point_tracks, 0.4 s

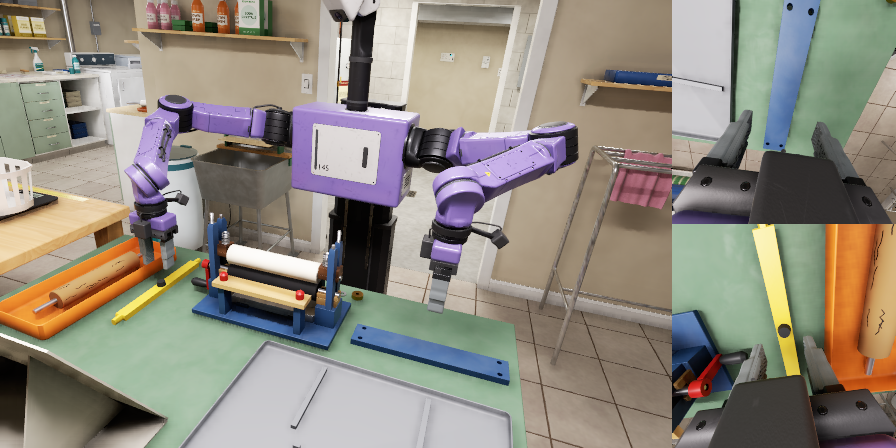R -427 87 990, -6 91 40, -95 -18 27, 47. L 199 136 800, -6 91 41, 32 -37 87, 75. Base. Camera 586, 6 -91 -40
0: (151.4, 213.2, 0.941)
1: (169.2, 262.1, 0.980)
2: (146.1, 256.5, 0.999)
10: (448.0, 237.6, 0.751)
11: (439.6, 280.9, 0.842)
12: (434.6, 306.2, 0.759)
base: (0.000, 0.000, 0.000)

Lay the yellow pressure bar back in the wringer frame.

0: (152.1, 216.6, 0.945)
1: (169.7, 265.1, 0.984)
2: (146.6, 259.5, 1.002)
10: (447.0, 243.8, 0.757)
11: (438.7, 286.3, 0.847)
12: (433.8, 311.9, 0.764)
